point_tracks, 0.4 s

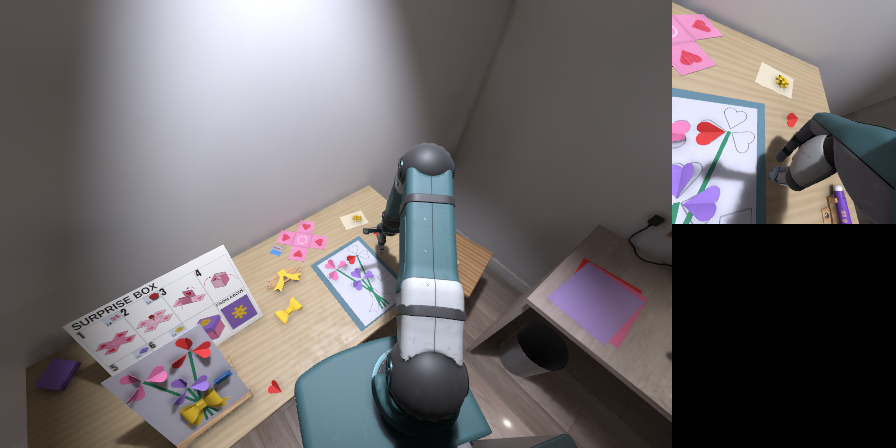R 172 90 1072, -1 84 55, 7 -55 83, 3, tips 15 33 124, 15 60 126, 6 44 74. Base. Camera 962, 0 -63 -78
0: (382.9, 220.2, 1.006)
1: (379.8, 248.2, 1.062)
2: (379.4, 244.4, 1.081)
3: (0.015, 0.033, 0.124)
4: (0.015, 0.060, 0.126)
5: (0.006, 0.044, 0.074)
base: (0.000, 0.000, 0.000)

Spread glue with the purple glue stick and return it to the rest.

0: (427.2, 228.7, 0.972)
1: (412.1, 249.2, 1.057)
2: (414.5, 245.4, 1.071)
3: (0.015, 0.034, 0.124)
4: (0.015, 0.061, 0.126)
5: (0.006, 0.043, 0.074)
